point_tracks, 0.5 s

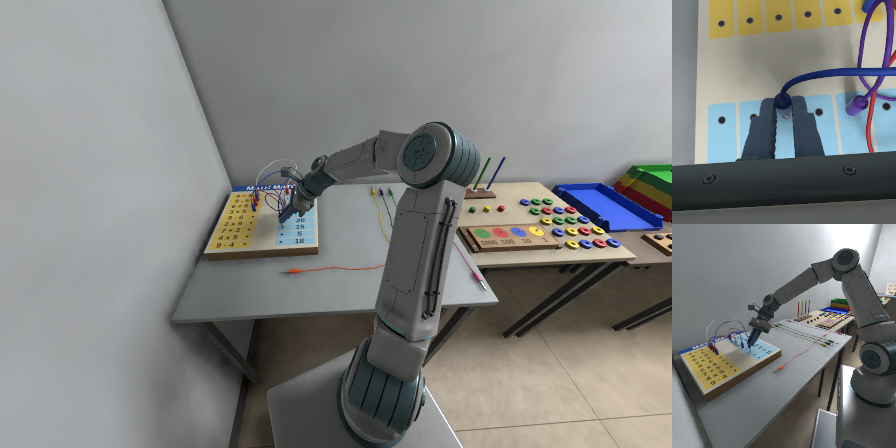R -177 -24 754, -66 58 47, -7 -67 73, 13. Base. Head -23 43. Camera 588, 0 -73 -68
0: (303.6, 192.8, 0.698)
1: (281.8, 219.1, 0.742)
2: (282.8, 212.8, 0.766)
base: (0.000, 0.000, 0.000)
head: (-0.406, 0.749)

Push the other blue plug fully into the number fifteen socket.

0: (304.4, 199.7, 0.715)
1: (283.2, 223.6, 0.765)
2: (283.8, 219.7, 0.779)
